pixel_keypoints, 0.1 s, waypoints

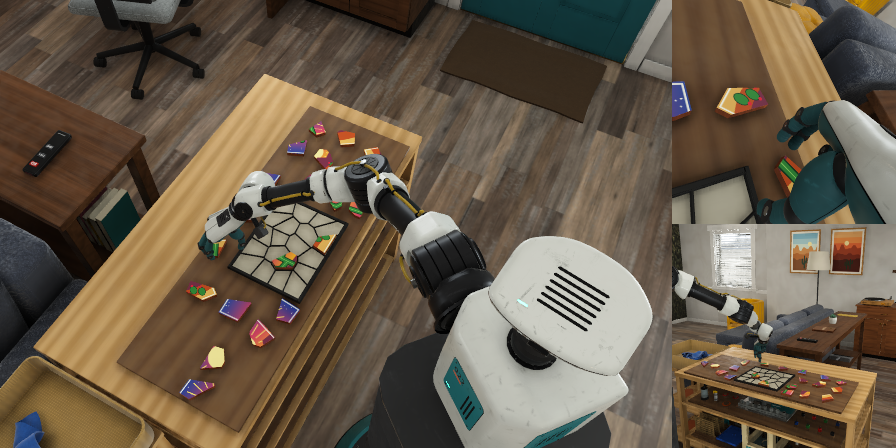R -284 66 1555, -2 56 83, -95 25 -19, 61, tips 15 9 125, 24 85 125, 6 85 125, -10 40 66, -21 39 60. Base. Camera 1428, 2 -54 -84

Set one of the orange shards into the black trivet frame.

R373487513397526509362524517t500500500i500500500m500499501r500500500l500500500 B500500500
